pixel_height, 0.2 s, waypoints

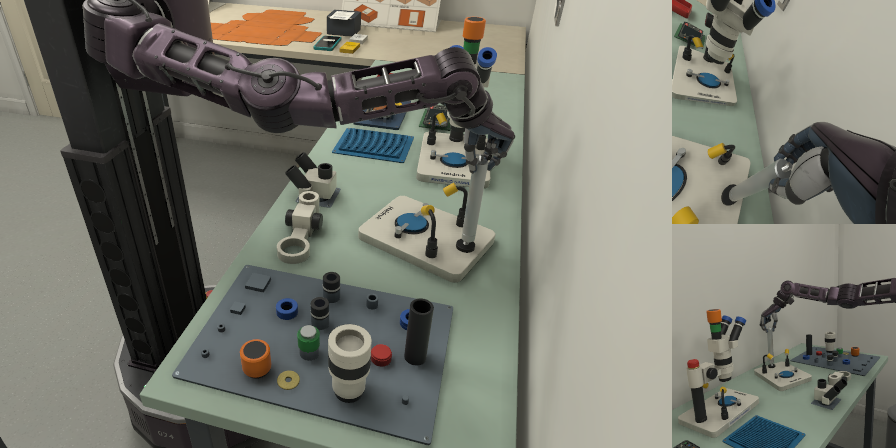R 249 452 802, 0 100 0, 88 0 48, 17, tips 11 25 104, 20 54 105, 4 54 105, -9 36 47, -18 35 43. Base. Camera 651, 0 59 81, 100 0 0

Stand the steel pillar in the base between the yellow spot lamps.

R478166193500500500486t505528488i498485494m500487494r500499501l501499501 B500500500
